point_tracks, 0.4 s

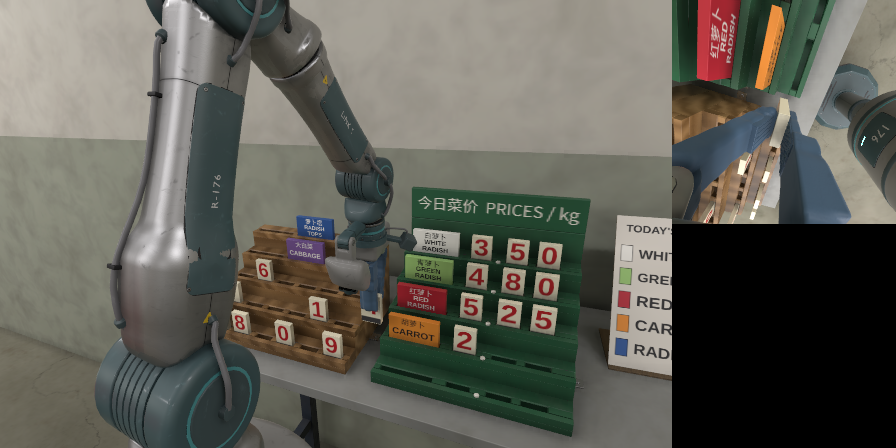R 65 149 822, 7 91 41, -43 40 -81, 11. Base. Camera 593, -6 -94 -35
0: (366.7, 245.3, 0.773)
1: (372.1, 297.1, 0.835)
2: (366.3, 306.0, 0.810)
base: (0.000, 0.000, 0.000)

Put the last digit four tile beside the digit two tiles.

0: (438.8, 243.6, 0.731)
1: (439.3, 300.0, 0.788)
2: (436.7, 306.2, 0.772)
